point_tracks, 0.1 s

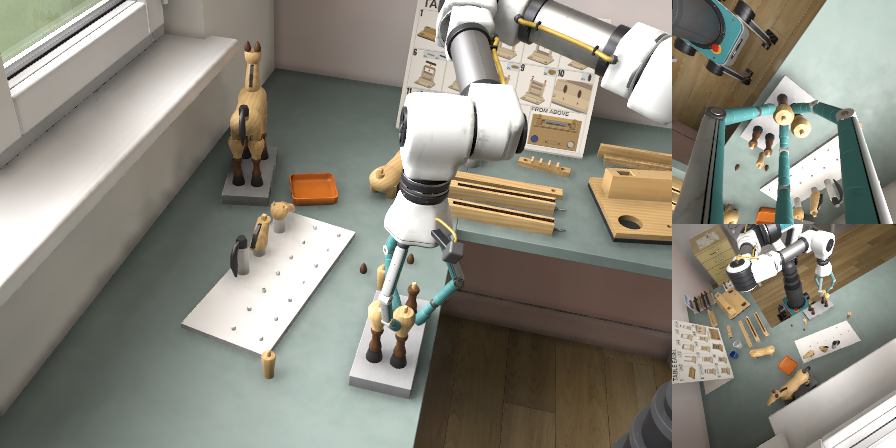R 94 128 971, -6 82 57, -99 -12 6, 24, tips 0 -19 198, 16 9 198, -16 9 198. Base. Camera 1535, 5 -80 -60
0: (414.0, 246.1, 0.902)
1: (418.9, 317.5, 0.970)
2: (386.9, 313.5, 0.972)
3: (0.000, -0.019, 0.198)
4: (0.016, 0.009, 0.198)
5: (-0.016, 0.009, 0.198)
base: (0.000, 0.000, 0.000)

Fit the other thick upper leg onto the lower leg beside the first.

0: (414.5, 247.5, 0.905)
1: (414.2, 317.9, 0.973)
2: (393.1, 315.3, 0.975)
3: (0.000, 0.001, 0.191)
4: (-0.012, -0.007, 0.186)
5: (0.012, -0.007, 0.185)
